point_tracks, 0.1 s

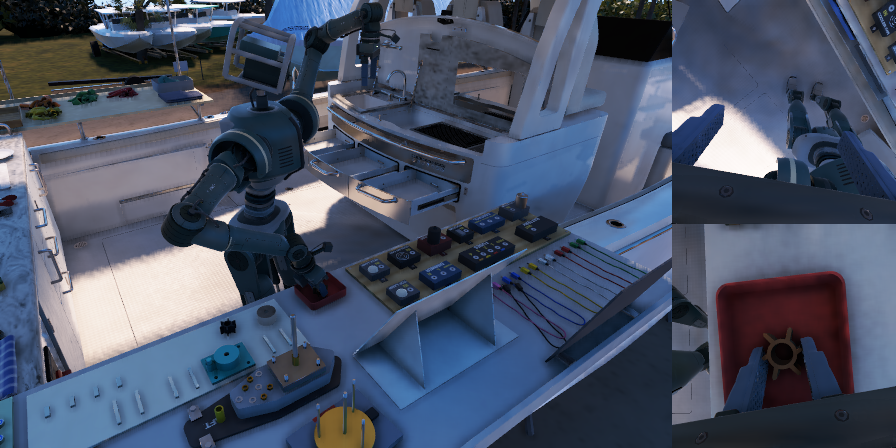R -52 199 1326, 30 65 70, 68 37 -63, 34. L 116 -512 1524, 0 86 51, -31 48 -82, 110. Base. Camera 865, 0 -86 -51
0: (304.5, 265.1, 1.242)
1: (312.5, 283.9, 1.343)
2: (324.0, 292.0, 1.309)
10: (369.3, 40.9, 1.464)
11: (363.3, 81.5, 1.471)
12: (372.4, 73.9, 1.578)
base: (0.000, 0.000, 0.000)

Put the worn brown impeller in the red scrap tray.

0: (304.6, 266.6, 1.244)
1: (313.5, 286.0, 1.342)
2: (323.0, 292.6, 1.314)
